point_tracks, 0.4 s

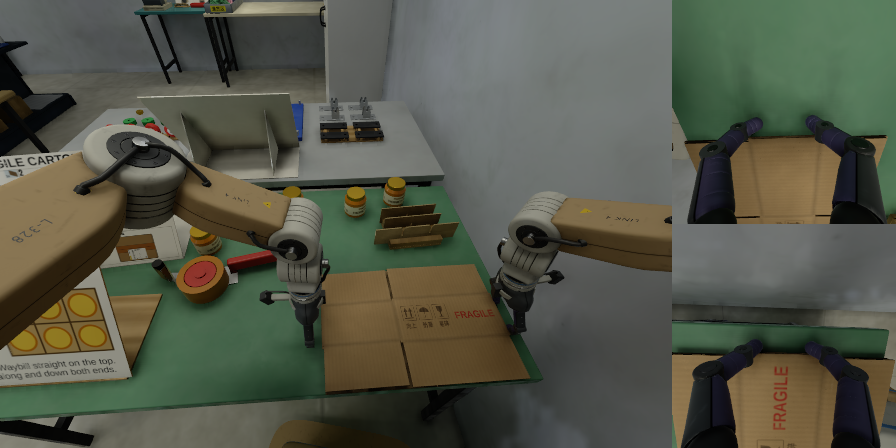R 385 204 634, 24 66 71, 6 72 -69, 50, tips 0 -33 146, 0 33 147. L -57 224 616, 0 69 73, -7 -72 69, 50, tips 0 34 146, 0 -33 147. Base. Camera 616, 0 -69 -72
0: (513.5, 285.3, 0.549)
1: (495.3, 297.9, 0.658)
2: (509.9, 326.5, 0.610)
3: (0.000, -0.033, 0.146)
4: (0.000, 0.033, 0.147)
10: (305.5, 296.5, 0.529)
11: (309.5, 308.4, 0.640)
12: (309.7, 338.9, 0.592)
13: (0.000, 0.034, 0.146)
14: (0.000, -0.033, 0.147)
base: (0.000, 0.000, 0.000)

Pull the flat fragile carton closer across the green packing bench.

0: (506.4, 286.1, 0.549)
1: (489.2, 298.3, 0.658)
2: (503.4, 327.3, 0.609)
3: (0.000, -0.033, 0.147)
10: (305.4, 296.5, 0.529)
11: (309.4, 308.4, 0.640)
12: (309.6, 338.9, 0.592)
